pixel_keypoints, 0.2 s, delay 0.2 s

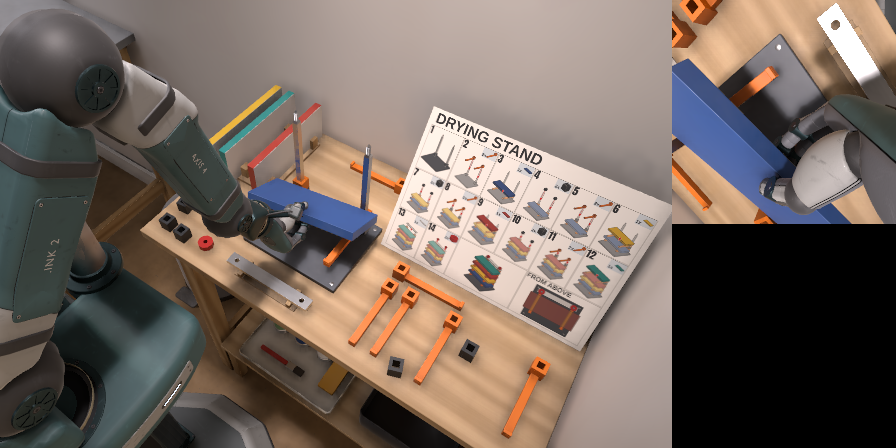R -64 -19 988, 44 -49 75, -4 83 56, 13, tips 16 31 124, 25 59 125, 6 59 126. Base. Camera 874, 1 -61 -79

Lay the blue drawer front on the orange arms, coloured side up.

R434548523467490521467502514t501521493i497488496m499489495 B500500500
